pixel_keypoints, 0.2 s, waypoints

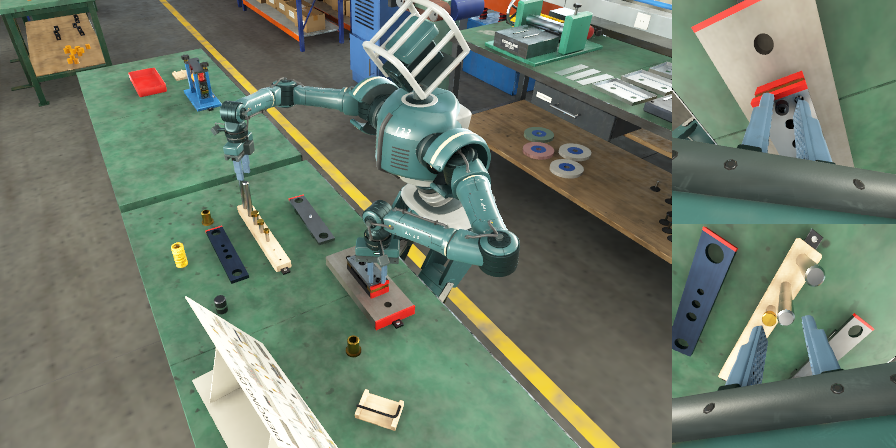R -294 -163 1679, 4 80 60, 30 -58 75, 36. L 111 145 1424, 4 80 60, -99 -4 12, 22. Base. Camera 1067, -4 -79 -61

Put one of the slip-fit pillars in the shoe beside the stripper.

R401372500 L540527500535584491546573510 B500500500
